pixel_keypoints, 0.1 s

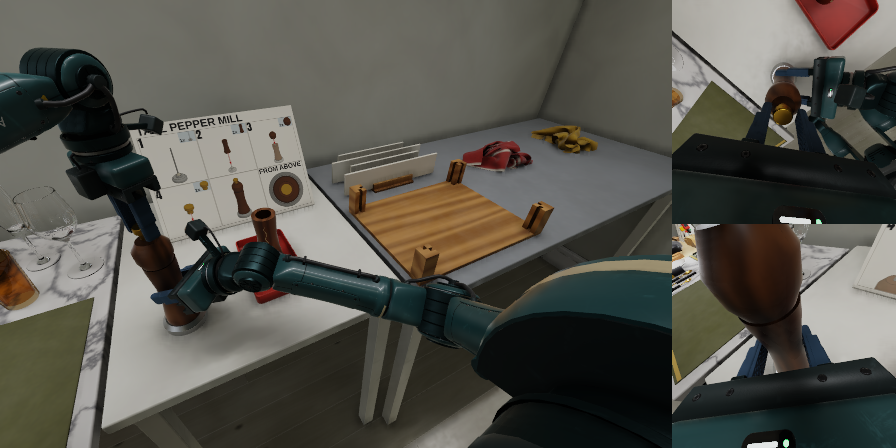R -303 113 539, -88 23 42, 22 -59 78, 45. L -300 5 456, -1 80 60, 87 30 -39, 34. Base. Camera 511, 0 -80 -60

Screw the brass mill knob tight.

R381576500324609507344575493 L271395500316513497297495502 B500500500
